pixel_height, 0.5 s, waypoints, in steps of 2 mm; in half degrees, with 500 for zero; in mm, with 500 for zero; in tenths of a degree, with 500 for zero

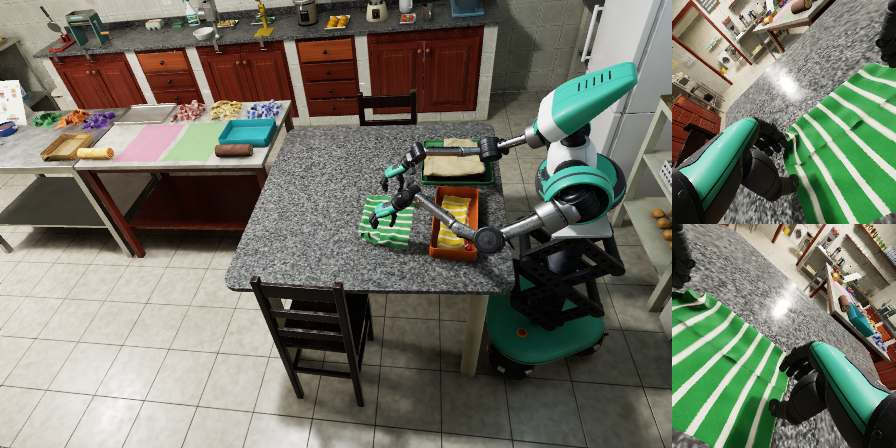R 97 1239 1532, -4 100 1, -98 -4 18, 43, tips 15 17 124, 21 76 125, 4 76 126, -12 76 122, -27 78 109. L 40 1237 1314, -6 100 1, 95 6 -29, 43, tips 14 -18 124, 21 -76 125, 4 -76 126, -13 -77 122, -27 -79 109. Base. Camera 2109, -9 68 73, 99 13 0

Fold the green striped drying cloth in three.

R395189434499501495500t500500500i500501500m500500500r500499500l500500500 L387224435499499495501t500500500i500500500m500500500r500500500l500500500 B500500500
